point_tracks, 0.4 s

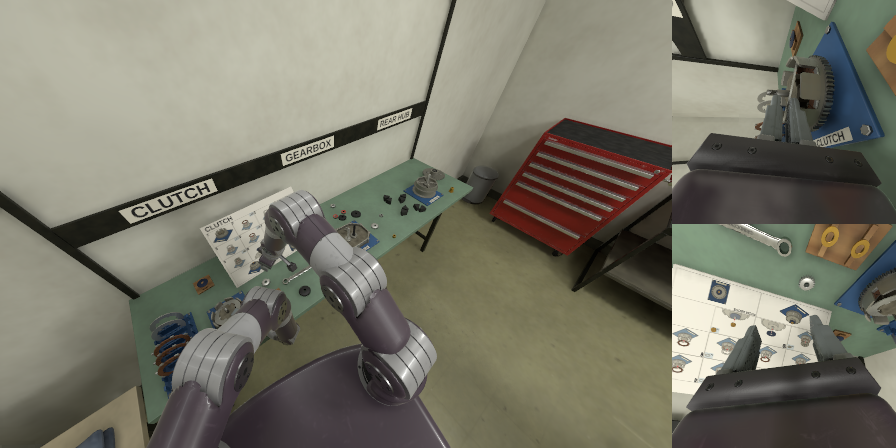R -256 140 877, -31 37 87, -41 78 -48, 69. L -363 332 825, -92 -11 38, 18 74 65, 12. Base. Camera 899, 0 -69 -72
0: (271.4, 250.7, 0.772)
1: (275.6, 249.3, 0.898)
2: (263.2, 268.8, 0.856)
10: (262.4, 322.3, 0.779)
11: (238.5, 315.3, 0.835)
12: (234.5, 311.1, 0.814)
base: (0.000, 0.000, 0.000)

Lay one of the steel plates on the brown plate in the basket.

10: (262.1, 322.2, 0.777)
11: (238.5, 315.5, 0.835)
12: (233.9, 310.7, 0.811)
